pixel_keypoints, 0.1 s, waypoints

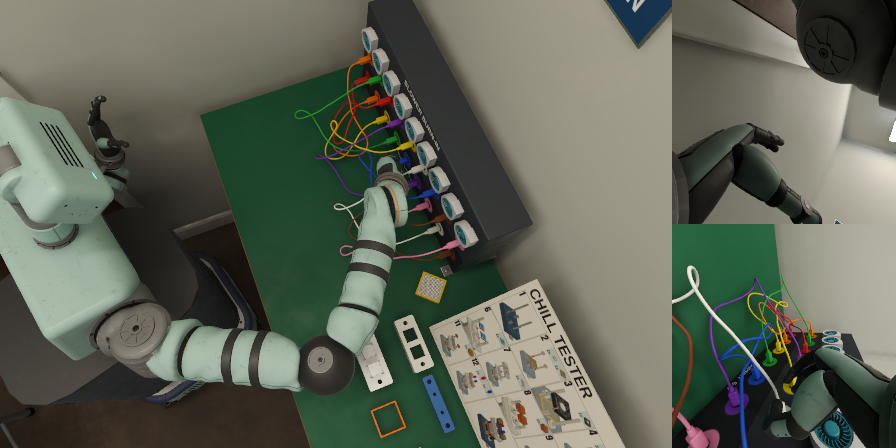R 143 -105 1019, 58 2 82, -38 -88 29, 15, tips 14 20 91, 14 58 92, 5 37 63. L -474 -213 1010, 71 -12 -69, 43 86 29, 81, tips 13 10 103, 18 -89 104, 3 -90 105. Base. Camera 1875, 0 -31 -95

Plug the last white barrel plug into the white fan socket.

R508425472544447474536421476t500500500i500500500m500500500 L256370500290381500263316500t500500500i500500500m500500500 B500500500
